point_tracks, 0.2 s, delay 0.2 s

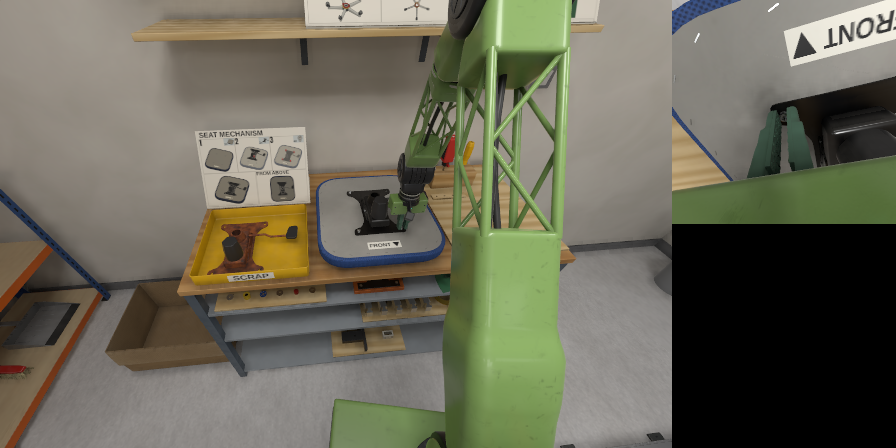R 227 16 953, 0 72 69, -99 8 -8, 10. Base. Camera 1534, 0 -72 -69
0: (406.8, 200.6, 0.870)
1: (404.7, 227.2, 0.955)
2: (396.2, 227.9, 0.952)
base: (0.000, 0.000, 0.000)

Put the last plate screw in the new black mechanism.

0: (406.9, 199.9, 0.868)
1: (406.2, 226.5, 0.953)
2: (395.0, 227.4, 0.950)
